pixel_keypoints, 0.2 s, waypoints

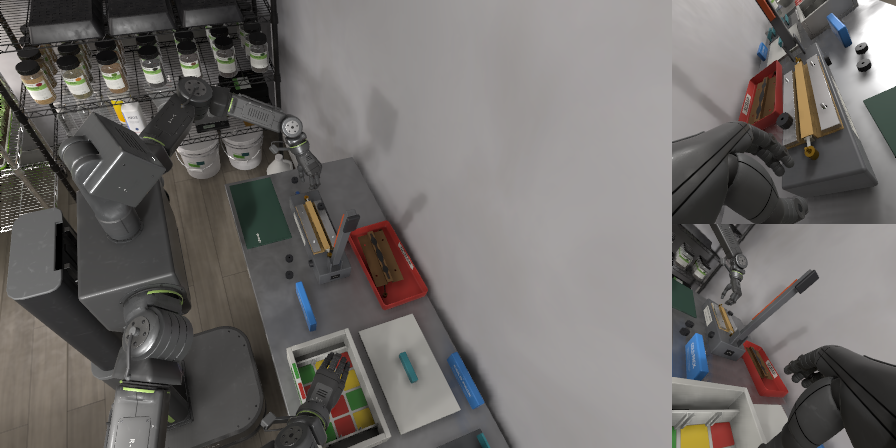R -23 342 912, 11 20 97, 37 -92 15, 81, tips 13 -11 103, 18 89 104, 3 89 105, -11 90 102, -24 88 86. L -96 -137 1381, -7 59 80, -70 -60 38, 31, tips 13 -18 104, 20 -61 105, 5 -61 106, -8 -34 55, -17 -33 50. Base. Camera 1978, 7 -59 -80

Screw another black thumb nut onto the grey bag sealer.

R480742500t500500500i500500500m500500500r500500500l500500500 L462390534455425527471430536t500500500i500500500m500500500l500500500 B500500500
